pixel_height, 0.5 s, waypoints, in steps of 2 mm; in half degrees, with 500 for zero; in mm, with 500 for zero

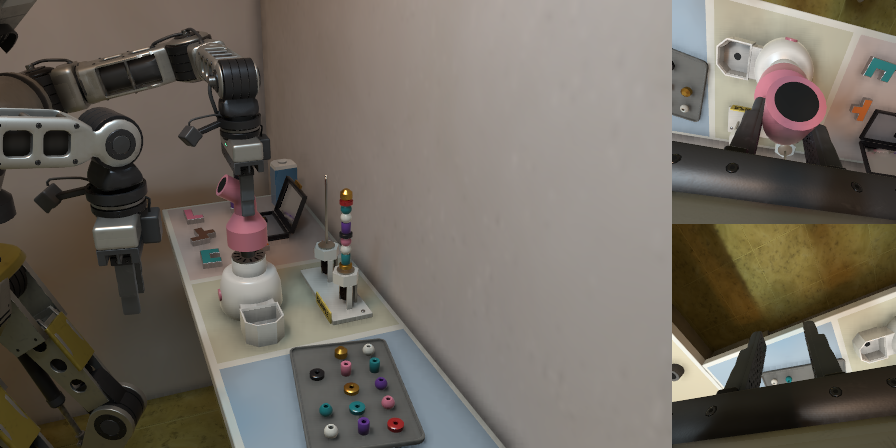R -259 435 705, 0 100 0, -17 0 98, 40. L -152 433 989, 0 100 0, -33 0 94, 37. Camera 1438, 0 43 90, 100 0 0

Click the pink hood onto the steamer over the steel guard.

R132293501500500500500 L245223483500500500490
